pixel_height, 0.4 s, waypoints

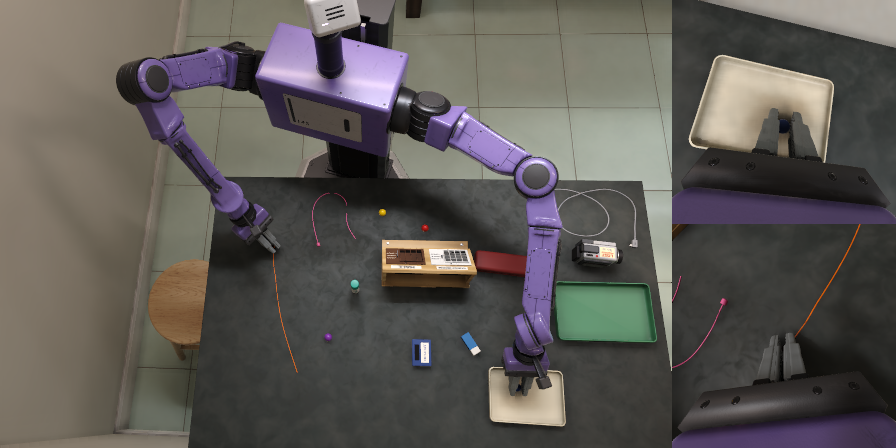R -256 1422 421, 43 82 -38, -66 -1 -75, 8. L 365 1419 46, -2 81 -58, -100 0 3, 18. Base. Camera 1447, -5 95 32, 100 6 0

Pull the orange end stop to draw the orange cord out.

R272244023500499500497 L517388025500500500492
